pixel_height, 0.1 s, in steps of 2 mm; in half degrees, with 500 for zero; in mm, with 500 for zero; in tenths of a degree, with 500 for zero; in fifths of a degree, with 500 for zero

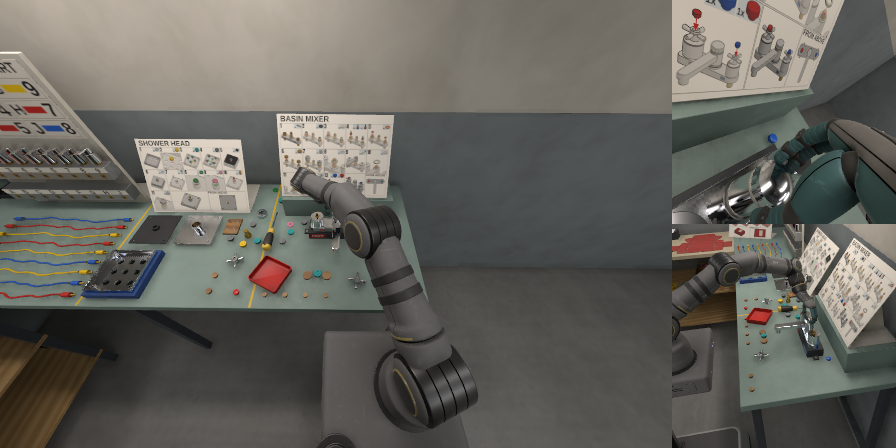R 3 606 564, 0 100 0, 94 0 34, 43, tips 12 12 104, 20 68 105, 5 67 106. Base. Head 0 50. Camera 1526, 0 77 64, 100 0 0

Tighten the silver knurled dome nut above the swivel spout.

R336211460500499500499t500500500i500499500m501500500 B500500500
